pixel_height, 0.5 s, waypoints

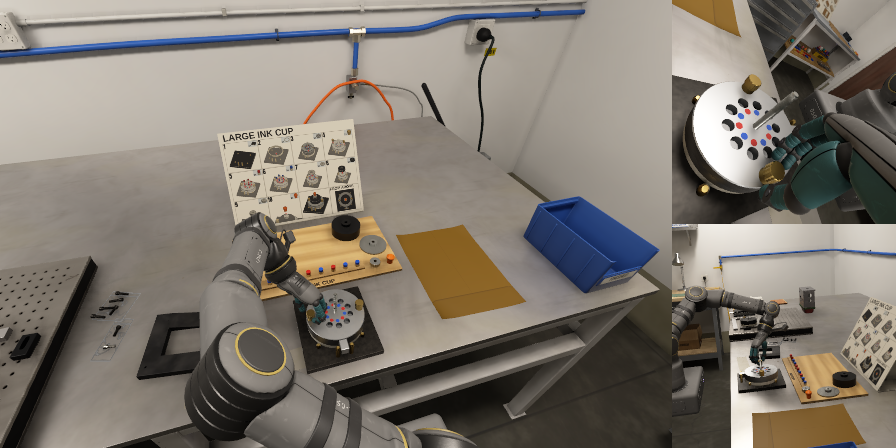R -57 588 395, 0 100 0, 82 0 -57, 26, tips 12 20 105, 20 59 105, 5 59 105. Base. Camera 660, 0 65 76, 100 0 0

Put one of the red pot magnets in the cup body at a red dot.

R307284087500456500497t501501500i500498500m500498500 B500500500
